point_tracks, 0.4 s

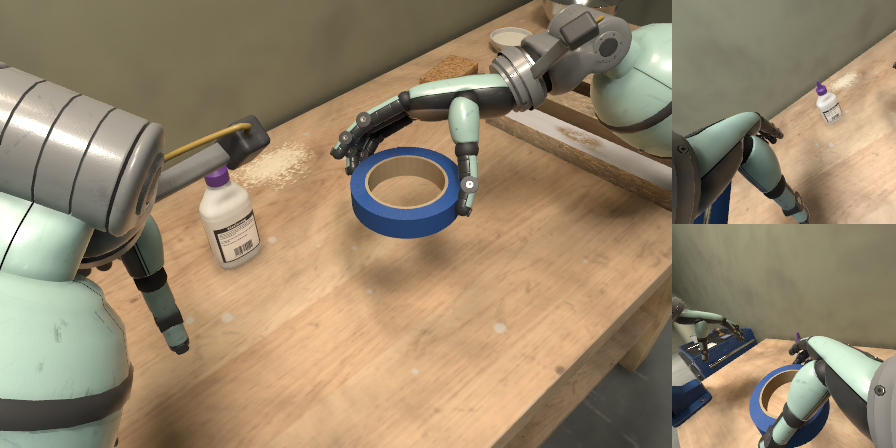R 66 -41 526, -40 92 -1, -86 -38 33, 96, tips 14 -17 120, 21 120 115, 3 106 123, -14 101 120. L -153 53 419, 7 72 69, 64 50 -59, 96, tips 15 12 123, 21 -106 124, 4 -106 125, -13 -107 122. Camera 522, -7 -72 -69
0: (450.2, 71.1, 0.527)
1: (456.9, 203.0, 0.507)
2: (350.5, 161.9, 0.545)
3: (0.014, -0.017, 0.120)
4: (0.021, 0.120, 0.115)
5: (0.003, 0.106, 0.123)
6: (-0.014, 0.101, 0.120)
10: (80.5, 169.0, 0.336)
11: (174.9, 335.8, 0.384)
12: (112.7, 251.1, 0.453)
13: (0.015, 0.012, 0.123)
14: (0.021, -0.106, 0.124)
15: (0.004, -0.106, 0.125)
16: (-0.013, -0.107, 0.122)

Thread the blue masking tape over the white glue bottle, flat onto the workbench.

0: (361.7, 35.7, 0.538)
1: (364.0, 163.1, 0.516)
2: (266.0, 125.2, 0.555)
3: (0.012, -0.008, 0.123)
5: (0.003, 0.102, 0.123)
6: (-0.012, 0.090, 0.121)
10: (80.0, 169.3, 0.336)
11: (174.7, 336.0, 0.384)
12: (112.6, 251.2, 0.453)
